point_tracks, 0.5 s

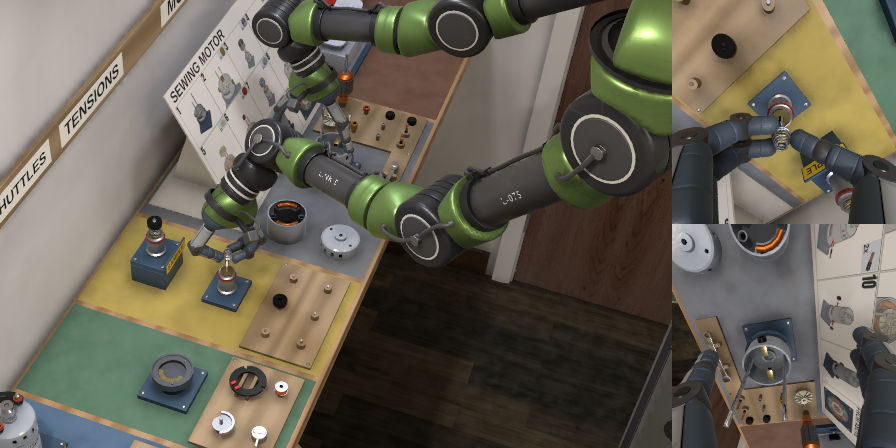R -46 -165 2038, -7 71 70, -92 -32 24, 126, tips 0 -75 146, 12 74 147, -12 74 147. L -183 58 1860, -12 73 68, -89 22 -39, 9, tips 0 13 129, 12 -13 130, -12 -13 130. Camera 1441, 7 -71 -70
0: (313.3, 79.7, 1.954)
1: (346.8, 144.6, 2.021)
2: (273.5, 120.6, 2.056)
3: (0.000, -0.075, 0.146)
4: (0.012, 0.074, 0.147)
5: (-0.012, 0.074, 0.147)
10: (228.9, 204.7, 1.778)
11: (216.8, 260.1, 1.854)
12: (233.2, 255.9, 1.865)
13: (0.000, 0.013, 0.129)
14: (0.012, -0.013, 0.130)
15: (-0.012, -0.013, 0.130)

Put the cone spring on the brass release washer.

0: (313.2, 79.7, 1.954)
1: (346.7, 144.6, 2.021)
2: (273.4, 120.6, 2.055)
10: (228.3, 210.8, 1.788)
11: (218.8, 265.0, 1.865)
12: (230.0, 262.2, 1.873)
13: (0.000, 0.011, 0.128)
14: (0.012, -0.012, 0.130)
15: (-0.012, -0.011, 0.130)
